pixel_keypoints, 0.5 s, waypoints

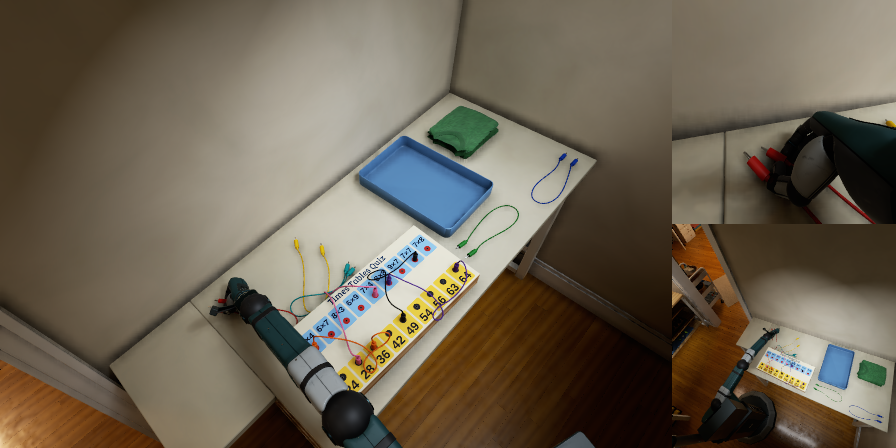R -315 226 1250, -49 55 67, -6 -79 61, 3, tips 19 32 107, 18 57 108, 6 43 74. Base. Camera 1098, -8 -61 -79

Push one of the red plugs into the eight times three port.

R403580486388614488389607484t501516491i503485491m500500495 B500500500
